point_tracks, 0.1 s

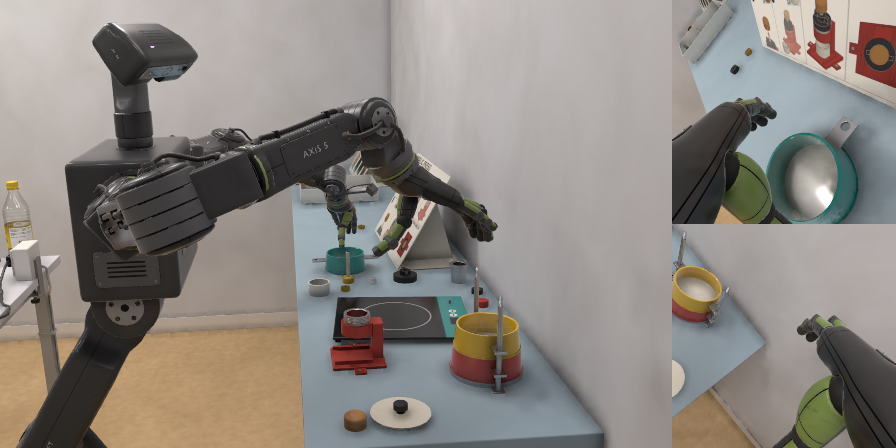R 136 40 1054, 4 97 25, 91 -14 39, 96, tips 15 -36 106, 21 129 107, 4 130 108, -12 131 104, -31 125 83. L 32 45 2052, 1 96 27, -22 26 -94, 96, tips 15 26 115, 21 -120 115, 4 -120 117, -12 -121 113, -28 -117 92. Base. Camera 664, -3 -97 -26
0: (427.8, 169.1, 1.024)
1: (393.5, 256.4, 1.032)
2: (461.9, 244.1, 1.077)
3: (0.015, -0.036, 0.106)
4: (0.021, 0.129, 0.107)
5: (0.004, 0.130, 0.108)
6: (-0.012, 0.131, 0.104)
7: (-0.031, 0.125, 0.083)
10: (346.1, 197.7, 2.020)
11: (342.0, 244.7, 1.997)
12: (350.3, 233.2, 2.106)
13: (0.015, 0.026, 0.115)
14: (0.021, -0.120, 0.115)
15: (0.004, -0.120, 0.117)
16: (-0.012, -0.121, 0.113)
17: (-0.028, -0.117, 0.092)
base: (0.000, 0.000, 0.000)

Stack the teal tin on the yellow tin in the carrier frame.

0: (427.9, 169.0, 1.024)
1: (393.5, 256.3, 1.032)
2: (461.9, 244.0, 1.077)
10: (346.5, 206.7, 2.025)
11: (342.3, 253.7, 2.002)
12: (350.5, 241.9, 2.111)
13: (0.015, 0.026, 0.114)
15: (0.004, -0.120, 0.116)
16: (-0.012, -0.121, 0.112)
17: (-0.028, -0.118, 0.092)
